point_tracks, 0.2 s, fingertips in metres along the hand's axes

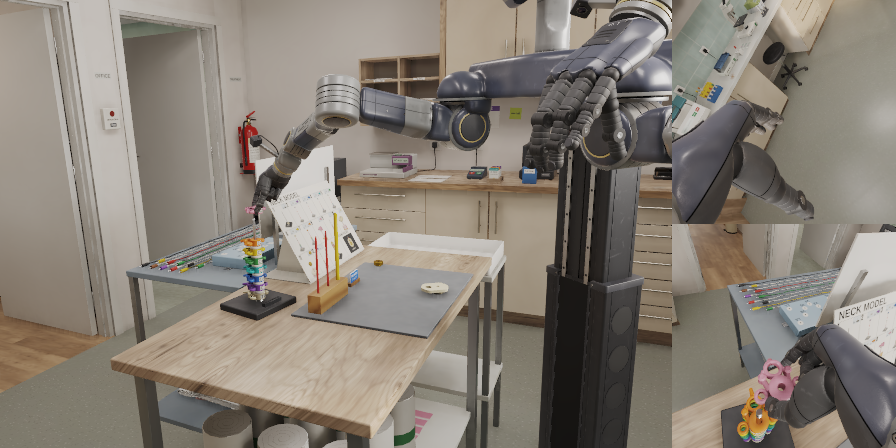R -225 -47 1500, -40 91 8, -29 -21 94, 25, tips 15 18 124, 15 72 125, 7 45 63, -10 43 56, -22 42 51. L 261 -75 575, 4 97 23, 92 -12 38, 96, tips 15 12 123, 21 -106 124, 4 -106 125, -13 -107 122, -28 -104 102. Base. Camera 565, -4 -97 -23
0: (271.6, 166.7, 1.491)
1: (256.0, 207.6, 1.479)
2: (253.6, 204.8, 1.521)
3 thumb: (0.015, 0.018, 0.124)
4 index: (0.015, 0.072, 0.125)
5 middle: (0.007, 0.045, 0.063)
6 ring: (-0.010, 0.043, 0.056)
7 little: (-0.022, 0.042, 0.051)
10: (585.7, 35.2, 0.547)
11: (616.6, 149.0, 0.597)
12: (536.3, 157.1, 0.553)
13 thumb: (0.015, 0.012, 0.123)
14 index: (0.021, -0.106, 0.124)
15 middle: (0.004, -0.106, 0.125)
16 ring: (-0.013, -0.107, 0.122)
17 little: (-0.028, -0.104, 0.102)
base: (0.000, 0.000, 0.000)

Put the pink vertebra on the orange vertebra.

0: (268.8, 167.3, 1.478)
1: (253.4, 208.3, 1.472)
2: (251.9, 206.7, 1.500)
3 thumb: (0.016, 0.030, 0.122)
4 index: (0.016, 0.060, 0.123)
5 middle: (0.007, 0.045, 0.062)
10: (585.6, 35.2, 0.548)
11: (616.4, 149.0, 0.597)
12: (536.1, 156.9, 0.553)
